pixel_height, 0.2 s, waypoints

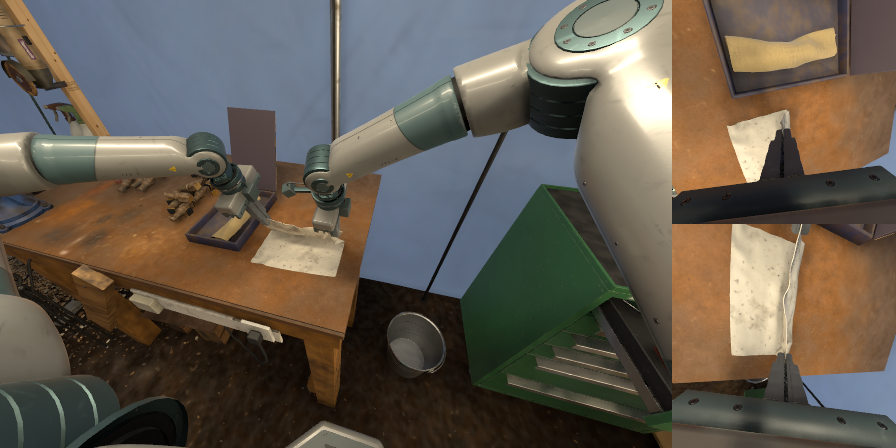R -1 455 467, 8 94 34, 24 -35 91, 2. L -208 454 515, 20 93 30, 24 -34 91, 2. Base. Head 15 42. Camera 592, 0 67 74, 100 0 0

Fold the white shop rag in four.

R330249106510500498498 L260237107510500497498 B500499500 E499500
